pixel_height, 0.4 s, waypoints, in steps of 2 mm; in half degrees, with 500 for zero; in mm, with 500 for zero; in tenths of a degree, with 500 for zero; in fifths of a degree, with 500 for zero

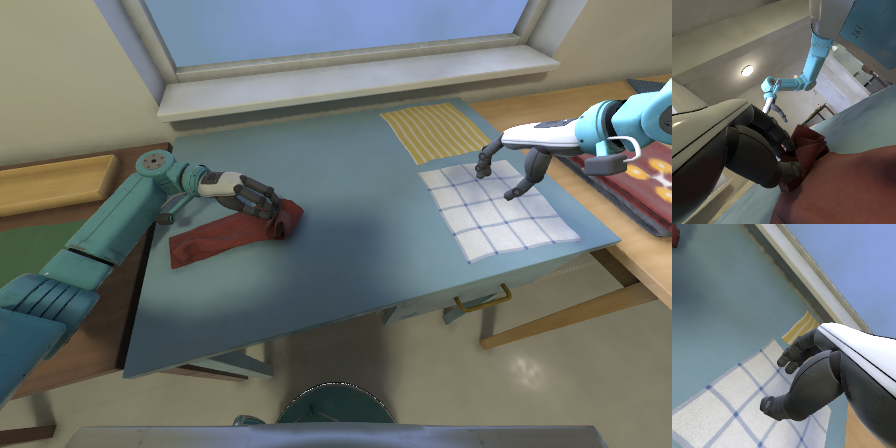R 294 306 314, 0 100 0, -42 0 91, 46, tips 15 17 124, 21 77 125, 4 78 125. L -138 383 303, 72 68 -14, -67 73 13, 16, tips 15 -31 124, 22 -62 125, 4 -63 126. Base. Head 0 54. Camera 1210, 0 81 58, 100 0 0

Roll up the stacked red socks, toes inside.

R496181452500500500501t500500500i500500500m500500500 L252202427500500500499t500500500i500500501m500500500 B500500500 E501500
